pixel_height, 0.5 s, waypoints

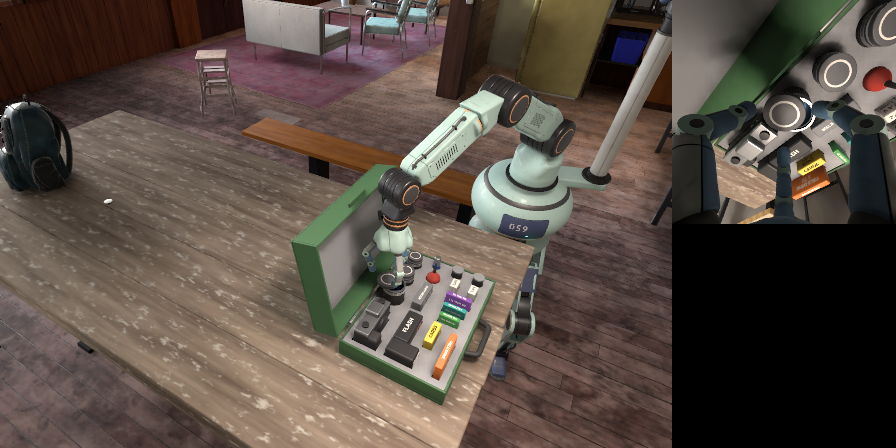R 148 779 834, -1 100 -1, 96 1 -28, 70, tips 0 -43 146, 37 21 147, -37 21 147. Base. Camera 921, 1 60 80, 100 -1 0

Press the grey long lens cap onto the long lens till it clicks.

R388277117501500499499t500500501i500500500m500500500 B500500500
